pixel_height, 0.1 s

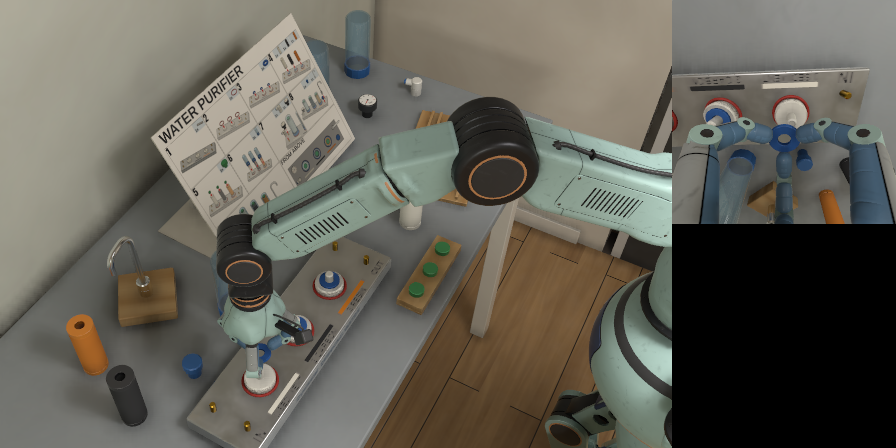R -123 1091 697, 1 100 0, -89 1 -47, 29, tips 0 -22 132, 20 11 132, -19 11 132. Base. Camera 1189, 0 75 66, 100 0 0

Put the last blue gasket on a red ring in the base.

R256362085500496501496t500501499i497498498m501500500 B500500500
